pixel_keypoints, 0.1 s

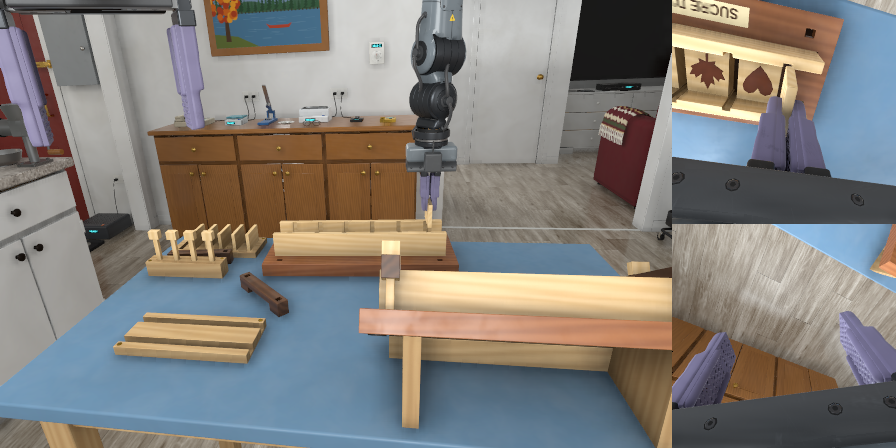R -162 -79 317, 5 93 37, 89 -21 41, 94. L 192 -43 874, 5 93 37, 99 -1 -10, 7. Base. Camera 1263, -5 -93 -37

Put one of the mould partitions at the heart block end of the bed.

R243102500 L592384501595469501585470501 B500500500
